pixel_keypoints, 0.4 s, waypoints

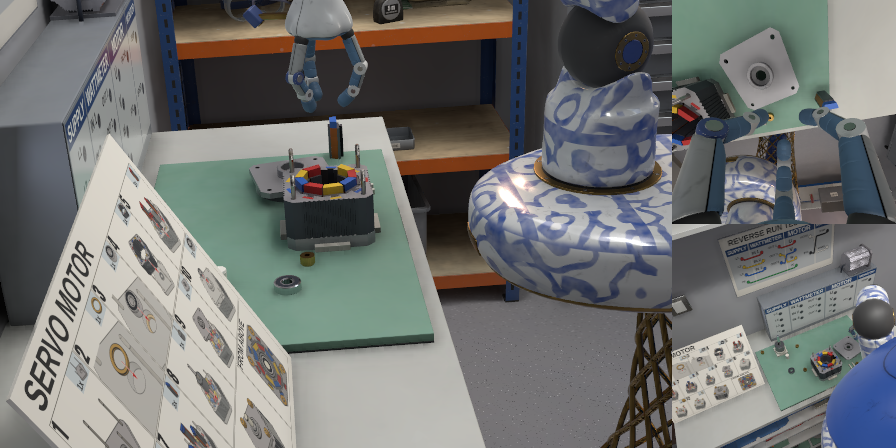R -18 -179 1418, 5 90 43, 62 -37 69, 40, tips 0 -29 146, 25 14 147, -24 14 146. Base. Camera 583, -5 -90 -43

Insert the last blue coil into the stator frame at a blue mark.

R491187552486317548506297552t500501500i500500500m500500500 B500500500
